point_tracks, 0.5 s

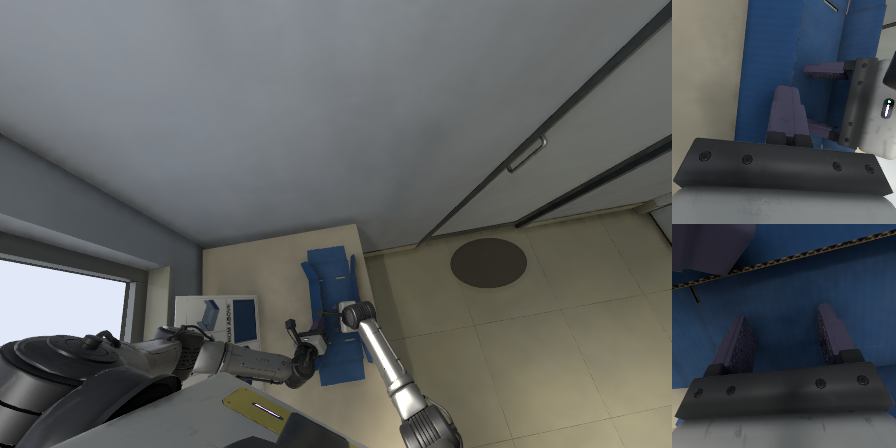R 11 341 914, -37 37 85, -10 -93 36, 64. L -59 351 869, 27 -38 88, 88 -28 -39, 0. Base. Head 23 69. Camera 996, 0 -36 -93
0: (352.1, 314.9, 0.812)
1: (339.3, 329.4, 0.899)
2: (336.8, 304.8, 0.929)
10: (304.9, 353.9, 0.763)
11: (320.4, 324.3, 0.865)
12: (315.5, 325.0, 0.873)
base: (0.000, 0.000, 0.000)
head: (0.405, 1.201)

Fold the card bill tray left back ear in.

0: (352.2, 315.0, 0.821)
1: (339.3, 329.3, 0.908)
2: (336.8, 304.9, 0.938)
10: (296.2, 356.4, 0.722)
11: (310.1, 325.6, 0.830)
12: (304.5, 326.4, 0.835)
